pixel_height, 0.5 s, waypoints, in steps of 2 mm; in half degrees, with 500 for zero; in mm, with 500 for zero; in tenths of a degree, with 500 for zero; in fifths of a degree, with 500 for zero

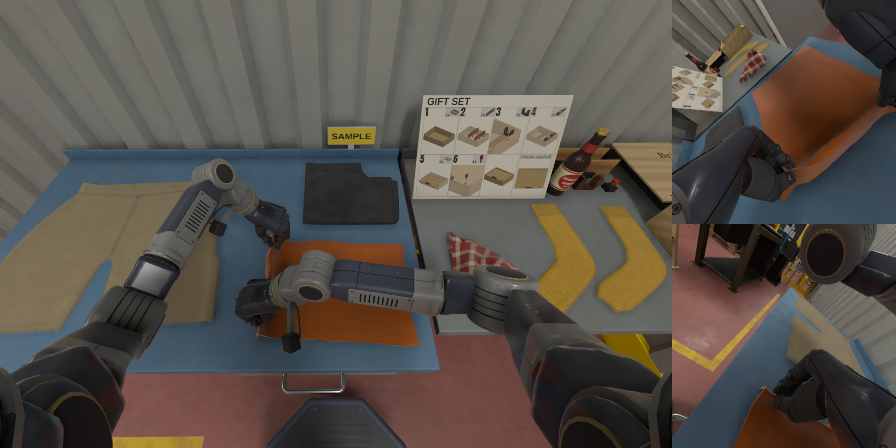R -169 637 217, -10 99 0, -99 -10 5, 0, tips 15 38 125, 21 51 126, 4 52 126, -13 47 122, -27 49 109. L -160 637 420, -10 100 0, -99 -10 5, 0, tips 17 -38 124, 22 -53 126, 4 -48 125, -12 -47 122, -27 -49 109. Base. Head 0 53. Camera 1508, 0 80 60, 100 0 0

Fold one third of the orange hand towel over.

R273315453499500514500t506543475i497475487m501487493r500501500l500500500 L287236453500500514500t504460477i497525488m502513493l500500500 E500500
